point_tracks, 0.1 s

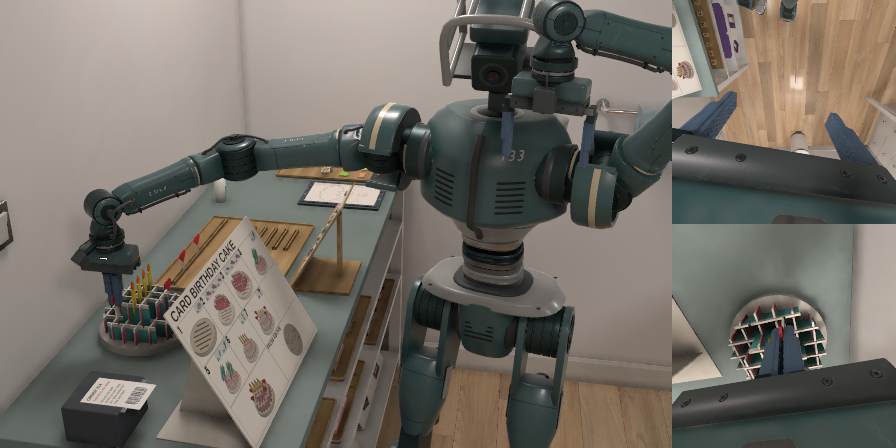R -459 156 1783, 1 91 42, -98 -8 19, 3. L 327 -111 1340, 1 91 42, 89 18 -41, 110. Base. Camera 1001, -1 -91 -42
0: (107.5, 246.2, 1.733)
1: (119.6, 298.3, 1.781)
2: (109.6, 297.3, 1.785)
10: (551.3, 77.2, 1.290)
11: (585.9, 158.6, 1.314)
12: (503.3, 146.3, 1.367)
base: (0.000, 0.000, 0.000)

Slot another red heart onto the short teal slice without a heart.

0: (108.3, 248.5, 1.734)
1: (119.4, 300.4, 1.783)
2: (110.5, 299.4, 1.787)
10: (551.2, 77.4, 1.290)
11: (585.8, 158.8, 1.314)
12: (503.2, 146.5, 1.367)
